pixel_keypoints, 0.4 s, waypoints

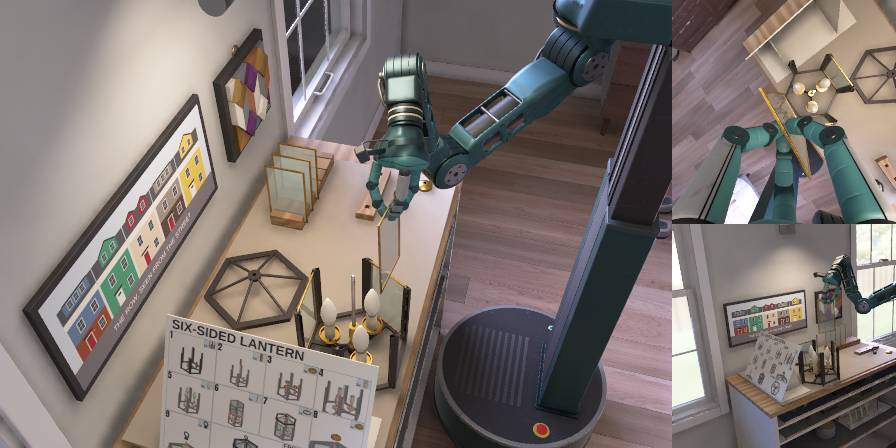R 99 -22 1184, -12 89 43, -11 -44 89, 0, tips 0 -7 151, 9 5 153, -6 3 152. Base. Camera 2116, -3 -70 -71

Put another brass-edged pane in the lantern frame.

R578448525574544521568530531t500516490i475485482m522487483 B500500500
